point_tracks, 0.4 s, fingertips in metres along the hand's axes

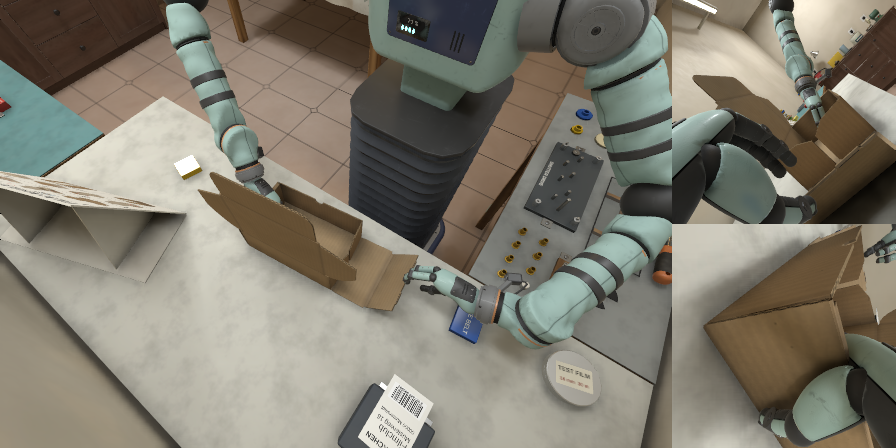R -172 -9 776, -24 74 63, 83 49 -26, 6, tips 13 29 104, 17 47 104, 3 49 104. L 160 115 614, -51 18 84, 74 59 32, 28, tips 13 -19 104, 18 -60 105, 3 -60 105. Base. Camera 684, -2 -49 -87
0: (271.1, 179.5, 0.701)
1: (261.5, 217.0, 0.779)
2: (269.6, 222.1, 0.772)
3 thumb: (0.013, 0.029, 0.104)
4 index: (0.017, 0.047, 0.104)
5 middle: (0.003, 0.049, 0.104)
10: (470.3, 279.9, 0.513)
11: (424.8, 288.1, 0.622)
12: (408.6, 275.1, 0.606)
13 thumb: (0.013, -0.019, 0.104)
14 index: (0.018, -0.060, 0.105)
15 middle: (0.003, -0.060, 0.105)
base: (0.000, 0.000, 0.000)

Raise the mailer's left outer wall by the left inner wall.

0: (271.6, 181.7, 0.709)
1: (262.7, 219.7, 0.786)
2: (269.0, 223.6, 0.780)
3 thumb: (0.014, 0.039, 0.101)
4 index: (0.017, 0.045, 0.103)
5 middle: (0.003, 0.048, 0.104)
10: (447.1, 278.7, 0.549)
11: (408.0, 286.7, 0.657)
12: (392.2, 274.3, 0.642)
